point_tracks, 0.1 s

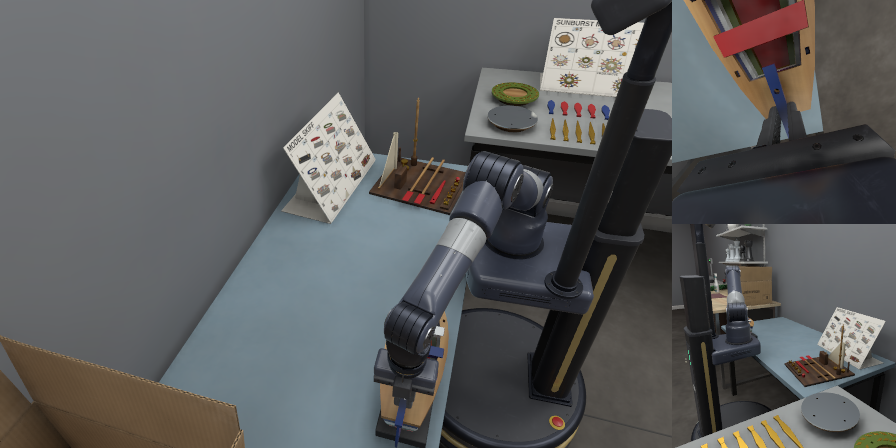R 133 344 961, 5 77 64, 96 15 -25, 13. Base. Camera 1788, -4 -77 -64
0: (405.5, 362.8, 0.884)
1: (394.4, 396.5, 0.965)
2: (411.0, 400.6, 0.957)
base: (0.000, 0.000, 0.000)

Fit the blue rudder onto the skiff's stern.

0: (405.5, 364.7, 0.887)
1: (397.6, 399.0, 0.967)
2: (407.7, 401.4, 0.962)
